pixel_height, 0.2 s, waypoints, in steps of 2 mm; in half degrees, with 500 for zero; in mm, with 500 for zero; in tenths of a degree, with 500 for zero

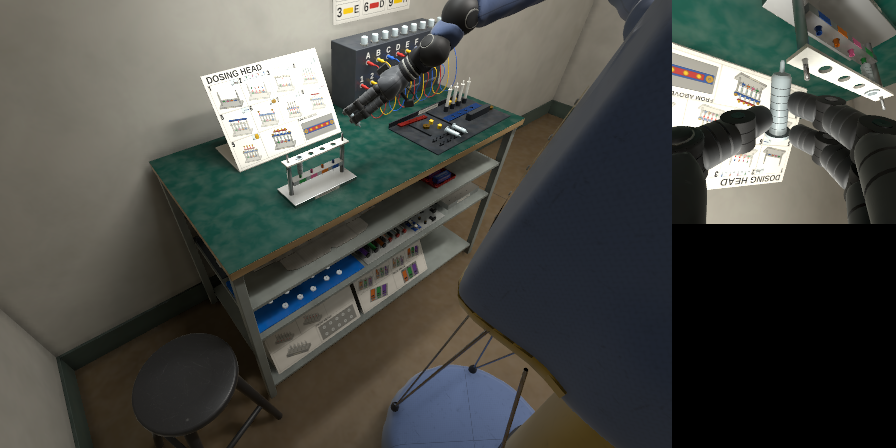R 47 470 968, -73 67 12, -26 -11 -96, 12, tips 0 -21 176, 15 12 178, -15 15 178. Base. Camera 1474, 0 68 73, 100 1 0

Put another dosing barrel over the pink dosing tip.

R337113507507494514488t500509497i500495498m500493497 B500500500
